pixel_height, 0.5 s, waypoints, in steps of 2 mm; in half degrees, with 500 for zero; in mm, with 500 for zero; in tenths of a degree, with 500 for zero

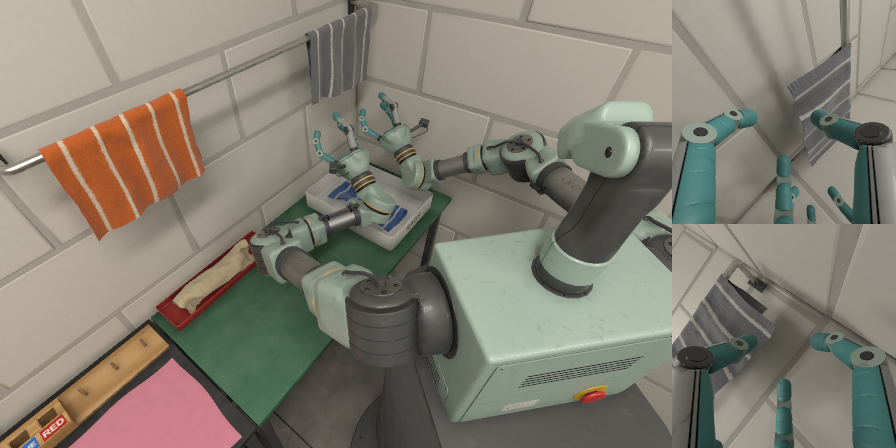R 103 512 968, -46 -53 71, -30 85 44, 66, tips 0 -41 146, 36 20 147, -35 21 147. L -23 493 827, -46 -53 71, 30 -85 -44, 66, tips 0 41 147, 35 -20 146, -35 -21 147. Base. Camera 1625, -2 72 70, 100 3 0

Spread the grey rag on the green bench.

R374103559504497501501t500501500i500500500m500500500 L332124568504497501499t500500500i500500500m500500500 B500500500
